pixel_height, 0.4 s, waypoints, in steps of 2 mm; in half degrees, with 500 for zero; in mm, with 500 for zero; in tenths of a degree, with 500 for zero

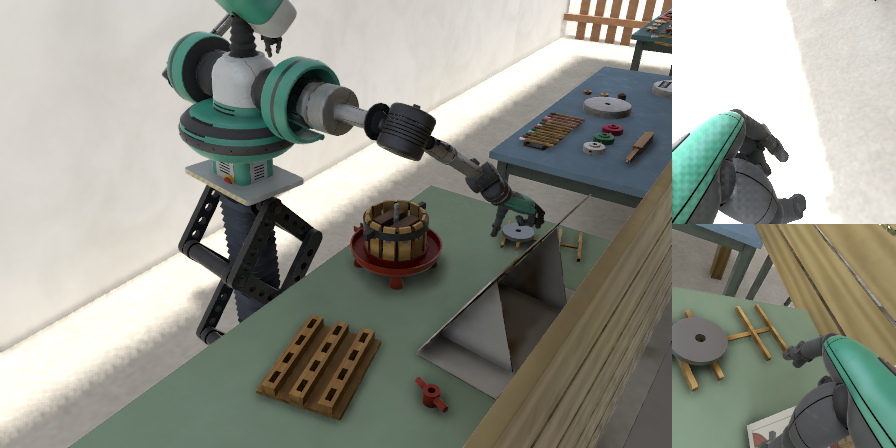R 442 812 1302, 9 99 12, 97 -11 21, 96, tips 15 -12 123, 24 106 124, 6 106 126, -10 40 66, -22 39 60. L -240 541 2094, 0 100 -1, -42 -1 -91, 22, tips 15 -21 124, 15 -73 125, 7 -43 74, -10 -40 66, -21 -39 59. Base. Camera 1695, -2 52 86, 100 3 0

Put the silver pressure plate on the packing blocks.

R520224420494551507500t500500500i500500500m500500500r500501499l500500500 L273051577500500500501t500500500i500501500m500500500r500500500l500500500 B500500500
